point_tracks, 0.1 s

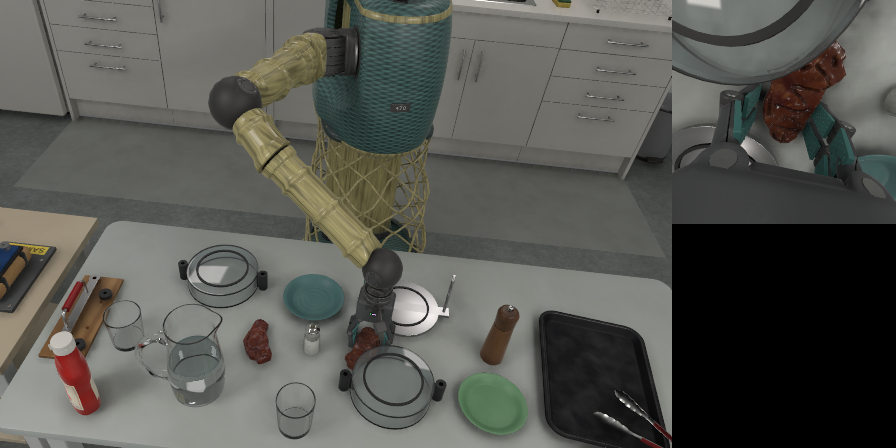R 80 274 1317, -8 78 62, -97 -20 12, 67. Base. Camera 1071, 7 -76 -65
0: (374.8, 303.6, 1.242)
1: (386.5, 342.4, 1.311)
2: (350.7, 334.2, 1.322)
base: (0.000, 0.000, 0.000)

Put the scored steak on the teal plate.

0: (375.0, 301.7, 1.239)
1: (384.7, 340.2, 1.309)
2: (352.9, 333.0, 1.318)
